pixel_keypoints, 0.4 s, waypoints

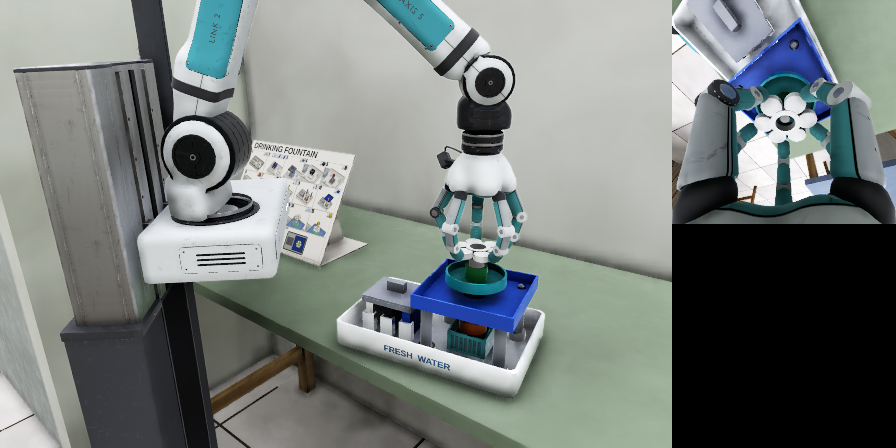R 224 31 803, 4 94 33, 84 15 -52, 71, tips 0 -43 147, 42 -14 147, 26 35 147, -26 36 147, -42 -14 146. Base. Camera 506, -4 -94 -34

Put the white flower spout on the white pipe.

R641438509615539504661551514t500503500i497501499m499497499r501498499l503501500
